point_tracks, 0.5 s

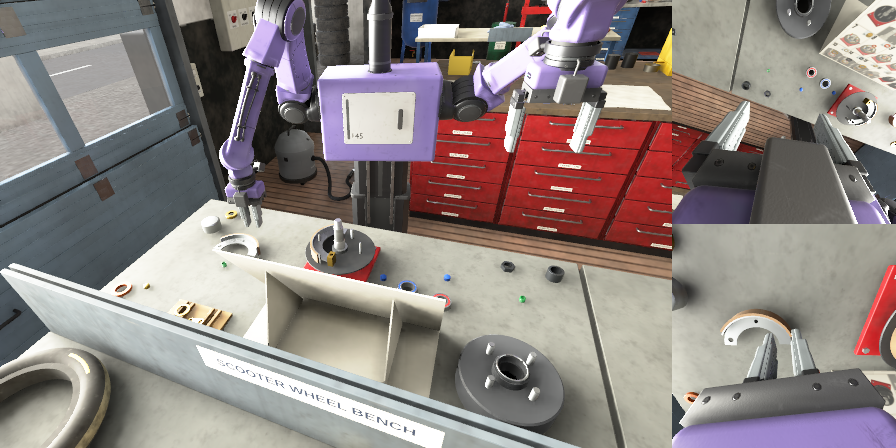R -238 -7 1008, 7 81 58, 99 4 -17, 23. L 347 -136 585, 7 81 59, -99 -4 16, 94. Base. Camera 672, -7 -81 -59
0: (243.2, 184.0, 0.938)
1: (245.3, 220.2, 1.012)
2: (259.5, 220.7, 1.004)
10: (565.7, 64.5, 0.515)
11: (506.3, 141.6, 0.594)
12: (580.0, 141.5, 0.576)
base: (0.000, 0.000, 0.000)

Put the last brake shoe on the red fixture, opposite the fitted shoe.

0: (231.4, 182.2, 0.955)
1: (237.6, 215.2, 1.039)
2: (245.0, 221.1, 1.012)
10: (565.5, 64.6, 0.515)
11: (506.1, 141.7, 0.594)
12: (579.8, 141.6, 0.576)
